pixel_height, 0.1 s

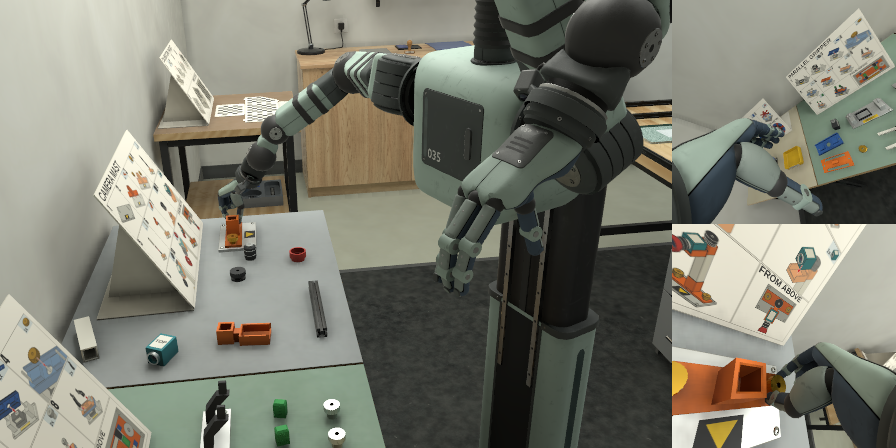R -280 679 1522, 0 100 -1, -85 0 52, 10, tips 10 23 104, 13 53 105, 6 38 53, -8 37 47. L 125 268 502, 0 100 0, 87 0 49, 81, tips 13 10 103, 18 -89 104, 3 -89 105, -11 -90 102. Base. Camera 710, -1 42 91, 100 3 0

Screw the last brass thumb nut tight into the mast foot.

R231218031500501500501t500499500i500501500m500500500r500500500 L490258442 B500500500
